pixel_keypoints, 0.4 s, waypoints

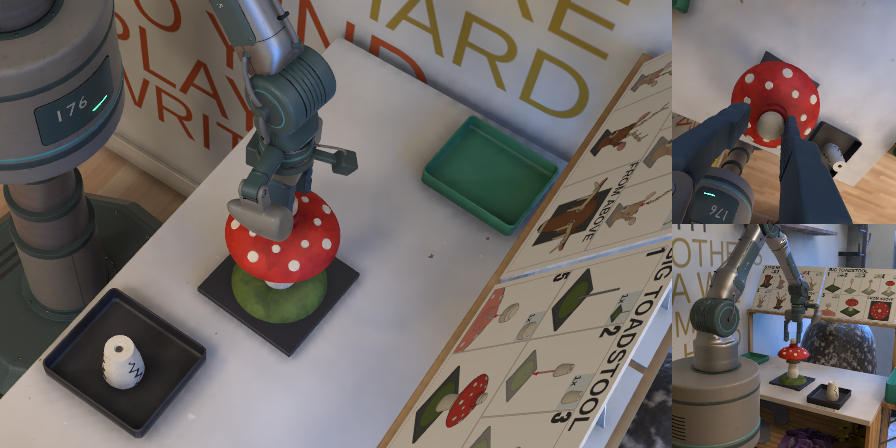R -71 -13 1314, -9 53 84, -39 76 -52, 42. Camera 1317, 8 -54 -84

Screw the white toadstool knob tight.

R462403500445458498468512502
